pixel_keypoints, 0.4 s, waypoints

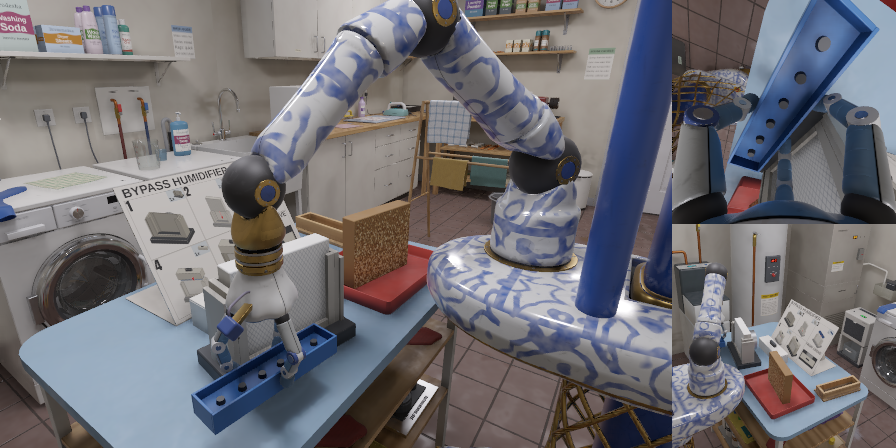R -95 193 569, 1 94 34, -73 -22 64, 63, tips 0 -40 147, 33 21 146, -34 21 146. Base. Camera 1294, -1 -94 -34

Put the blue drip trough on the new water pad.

R434420575454549579427529562t500519495i493488497m508489497
